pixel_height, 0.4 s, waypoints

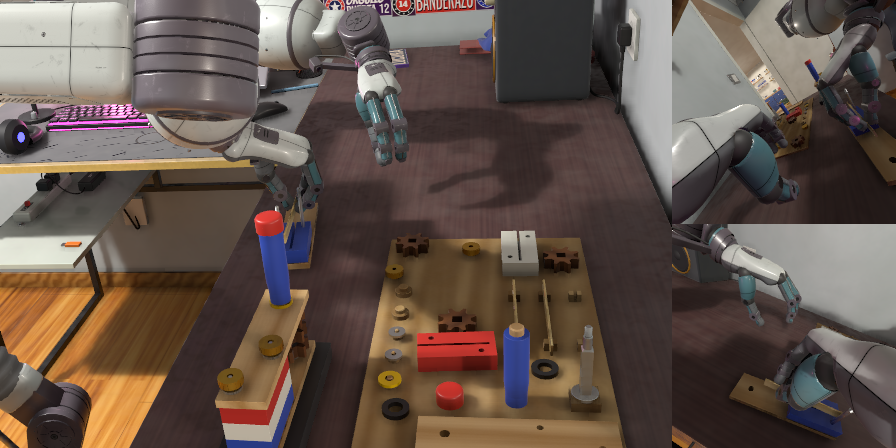R -124 571 1204, 8 96 26, 100 -6 -6, 0, tips 21 48 153, 33 68 154, 9 66 155. L 33 535 1277, 9 90 -42, -17 43 89, 60, tips 21 -18 154, 30 -98 155, 6 -99 154. Base. Camera 634, -4 46 89, 100 10 0

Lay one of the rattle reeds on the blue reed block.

R294203051500494493500t500508498i499497499m500495498 L385152099500500500499t500500500i500500500m500500500 B500500500
